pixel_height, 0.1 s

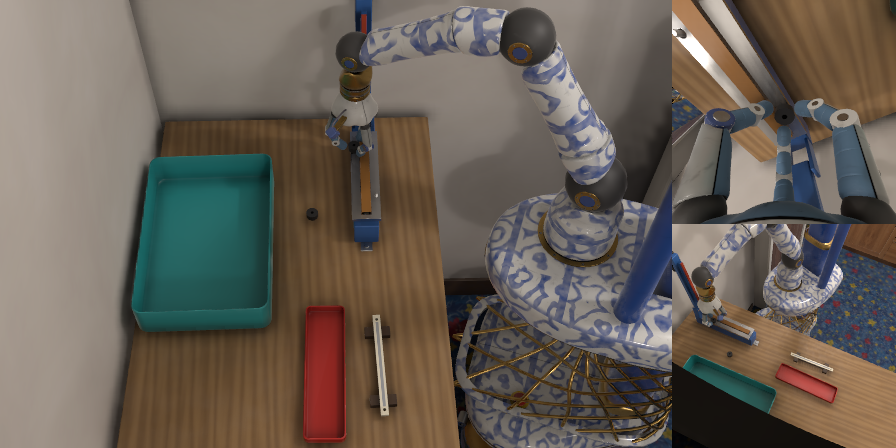R 14 1357 1220, -1 100 0, -50 0 86, 30, tips 0 -23 146, 20 11 147, -20 11 146. Camera 1448, -1 80 60, 100 2 0

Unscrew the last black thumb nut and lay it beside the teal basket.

R353142091500561500499t500500500i500501500m500500500
